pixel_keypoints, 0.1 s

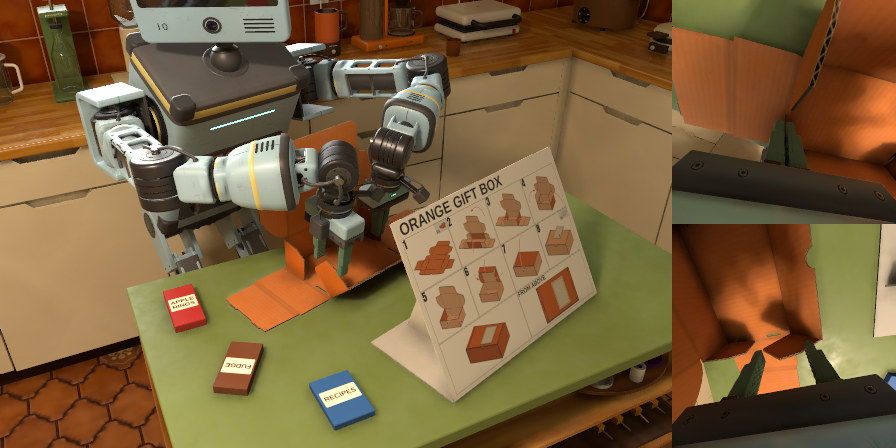R -10 69 1198, -6 79 61, 66 49 -57, 55. L 92 10 1397, -10 78 62, -74 36 -56, 2. Base. Camera 762, -2 -86 -51

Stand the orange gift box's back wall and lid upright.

R491470512475533509499560512 L547443504538511505543507502 B500500500
